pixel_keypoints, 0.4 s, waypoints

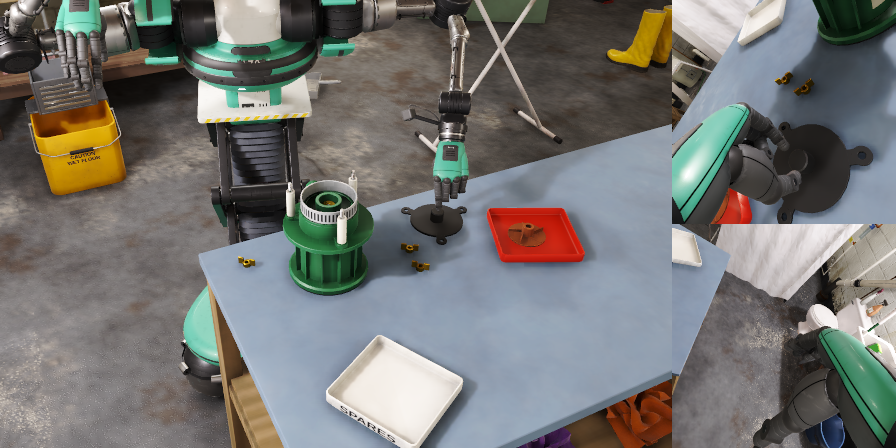R -440 -288 1250, -1 79 61, 14 60 -79, 96, tips 15 -12 123, 21 106 124, 4 106 125, -13 107 122, -28 104 102. L 238 -56 1550, 0 79 62, 13 -61 78, 16, tips 15 -25 124, 15 -69 126, 6 -43 74, -10 -40 66, -21 -39 60. Base. Camera 1782, 1 -79 -61

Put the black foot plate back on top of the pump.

R251173500 L606416512599471513599488509t500506500i500495499m500500500r500500499l500500500 B500500500
